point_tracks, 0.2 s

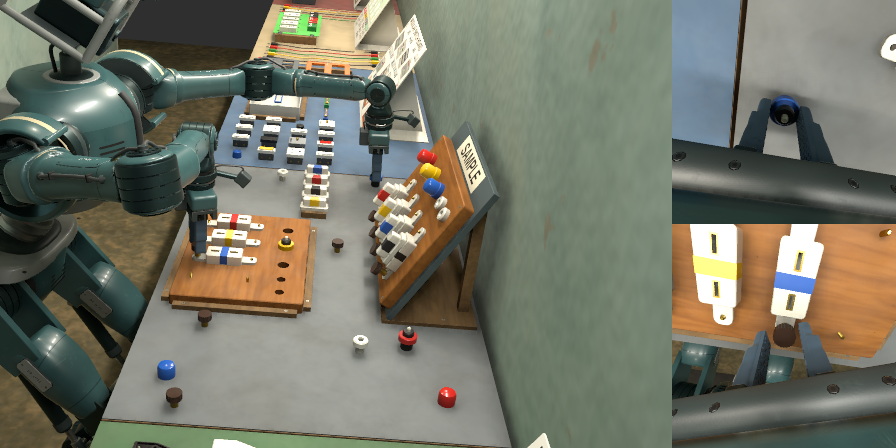R -263 33 1483, -8 88 46, 38 46 -80, 32. L 98 -124 1900, -3 88 47, -1 47 -89, 29. Base. Camera 1595, 8 -88 -46
0: (196.6, 183.5, 1.427)
1: (193.4, 234.1, 1.504)
2: (200.0, 247.2, 1.462)
10: (377.9, 125.9, 1.845)
11: (375.6, 176.4, 1.879)
12: (375.0, 168.2, 1.922)
base: (0.000, 0.000, 0.000)

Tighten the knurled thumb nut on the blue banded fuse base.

0: (196.3, 183.3, 1.428)
1: (192.3, 236.6, 1.495)
2: (201.0, 244.3, 1.471)
10: (377.8, 125.8, 1.845)
11: (375.4, 173.9, 1.892)
12: (375.2, 170.5, 1.909)
